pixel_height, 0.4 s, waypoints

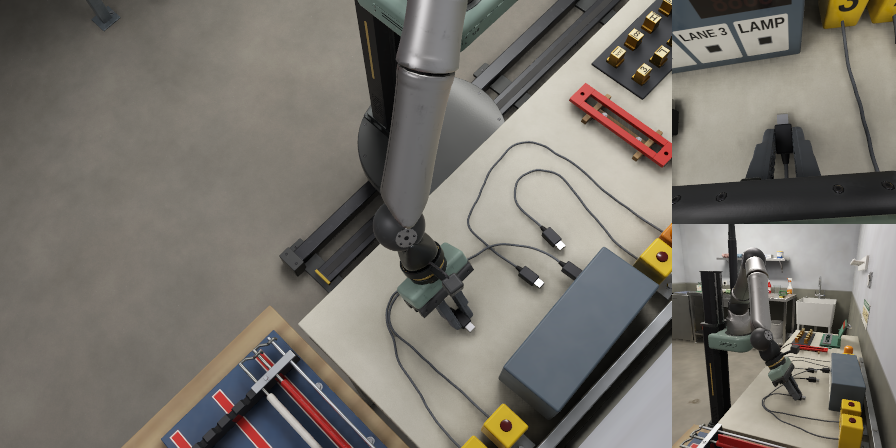R 53 1187 301, 39 82 -42, -73 0 -68, 17. Camera 1204, -12 92 37, 99 13 0

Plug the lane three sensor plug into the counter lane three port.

R468312037499499500483
